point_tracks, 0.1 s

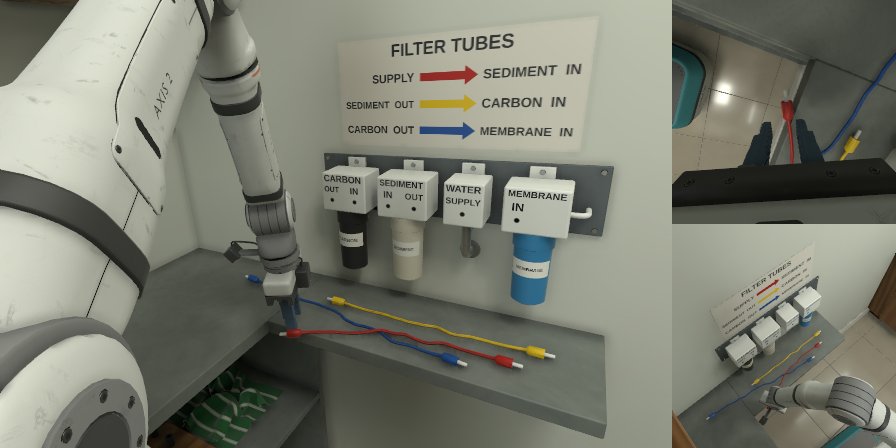R -81 173 785, 11 86 50, 9 -51 86, 28. Camera 483, -6 -93 -35
0: (281.1, 263.0, 0.725)
1: (289.9, 323.6, 0.764)
2: (294.4, 305.9, 0.805)

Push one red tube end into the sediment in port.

0: (281.7, 264.4, 0.723)
1: (289.9, 324.6, 0.764)
2: (294.4, 306.5, 0.805)
